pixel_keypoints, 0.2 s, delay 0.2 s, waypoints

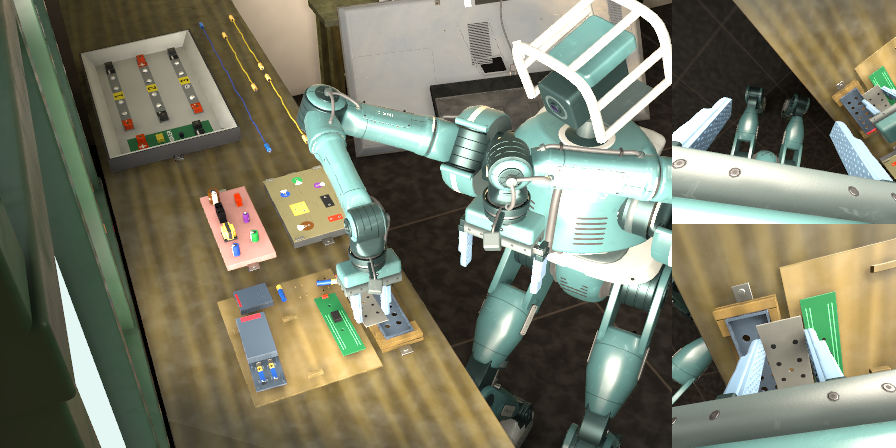R 68 165 1619, 8 80 59, -94 26 -24, 45. L 259 73 1348, 6 76 64, -82 -33 47, 110. Base. Camera 1241, -6 -76 -64

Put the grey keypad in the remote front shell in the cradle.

R538560509555626508527638509 L667481500 B500500500
